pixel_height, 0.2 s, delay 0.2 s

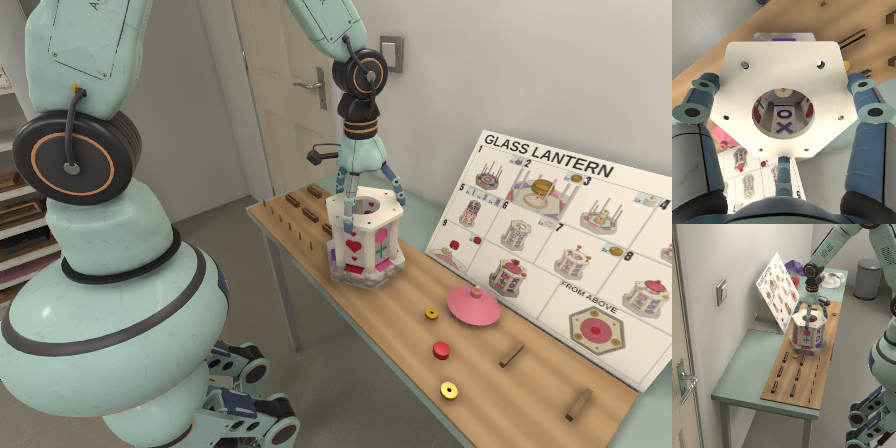R 30 349 556, 0 100 -1, 40 1 92, 142, tips 0 -81 147, 69 39 147, -69 40 147. Base. Camera 513, -4 58 81, 100 7 0

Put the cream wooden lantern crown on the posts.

R362206157t500496499i503502499m497502499
